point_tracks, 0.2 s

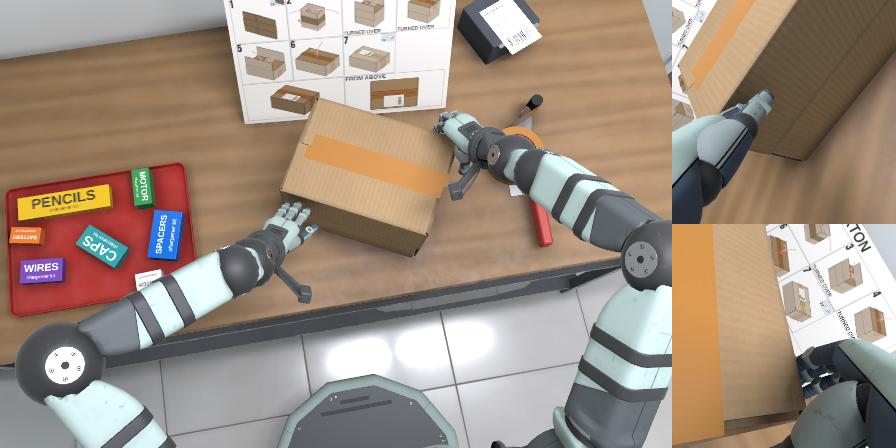R 203 -131 1118, -1 25 97, -45 -87 22, 70, tips 12 -2 104, 18 80 105, 4 80 105, -10 81 102. L -88 50 1077, -7 42 91, -34 84 -42, 25, tips 46 -87 63, 23 -121 81, 4 -129 86, -14 -120 84. Base. Camera 1222, 1 -26 -97
0: (463.6, 121.6, 1.001)
1: (462.2, 170.7, 1.108)
2: (437.4, 127.7, 1.128)
3: (0.012, -0.002, 0.104)
4: (0.018, 0.080, 0.105)
5: (0.004, 0.080, 0.105)
6: (-0.010, 0.081, 0.102)
10: (283.7, 223.2, 0.968)
11: (278.6, 264.0, 1.067)
12: (288.5, 241.4, 1.086)
13: (0.046, -0.087, 0.063)
14: (0.023, -0.121, 0.081)
15: (0.004, -0.129, 0.086)
16: (-0.014, -0.120, 0.084)
base: (0.000, 0.000, 0.000)

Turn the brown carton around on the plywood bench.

0: (466.0, 137.3, 0.994)
1: (461.5, 186.4, 1.100)
2: (442.2, 140.7, 1.121)
6: (-0.010, 0.080, 0.102)
10: (271.4, 204.5, 0.976)
11: (264.4, 245.5, 1.076)
12: (277.6, 224.5, 1.094)
13: (0.046, -0.088, 0.062)
14: (0.023, -0.120, 0.082)
15: (0.004, -0.129, 0.085)
16: (-0.015, -0.122, 0.081)
